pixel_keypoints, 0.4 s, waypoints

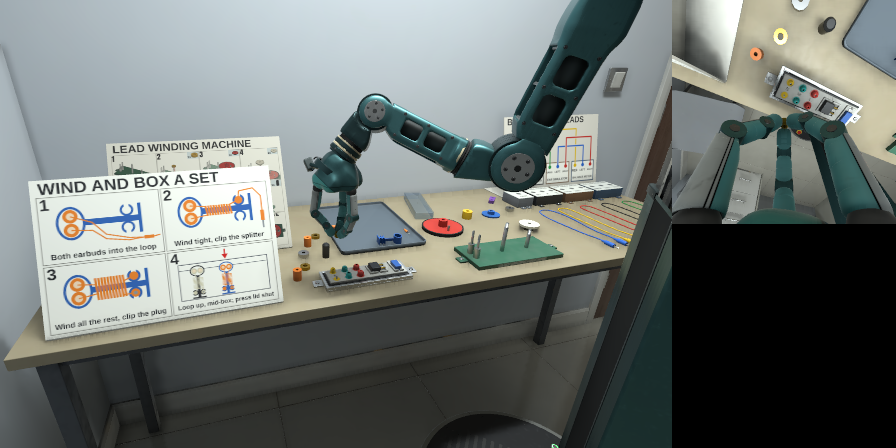R 2 11 802, -1 92 40, 98 -7 19, 8, tips 0 -12 152, 11 6 152, -11 6 153. Base. Camera 468, 1 -92 -40

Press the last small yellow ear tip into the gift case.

R501455523495535523504534521t500501500i499498499m502498499 B500500500
